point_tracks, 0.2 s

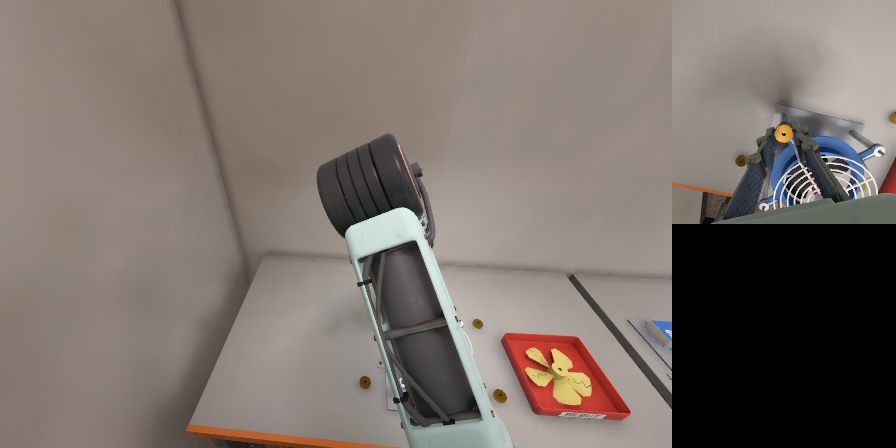R 172 248 776, 0 81 58, 91 -23 33, 27. Base. Camera 1574, 0 -81 -58
0: (402.2, 281.7, 0.706)
1: (389.0, 314.1, 0.768)
2: (403.1, 308.4, 0.784)
base: (0.000, 0.000, 0.000)

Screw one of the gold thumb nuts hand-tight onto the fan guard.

0: (401.8, 281.6, 0.708)
1: (389.2, 311.7, 0.776)
2: (403.0, 310.4, 0.779)
